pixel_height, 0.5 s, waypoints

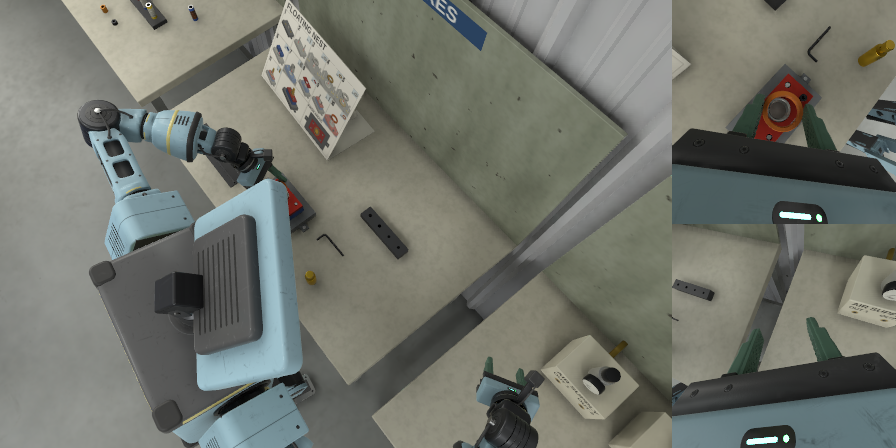R 327 1114 82, 24 76 60, 93 0 -37, 58. L -221 1262 605, 54 81 -22, -37 0 -93, 50. Base. Camera 1390, -4 93 36, 100 4 0

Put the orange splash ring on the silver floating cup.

R503368276500500500500 L279190111501501500490 B500500500
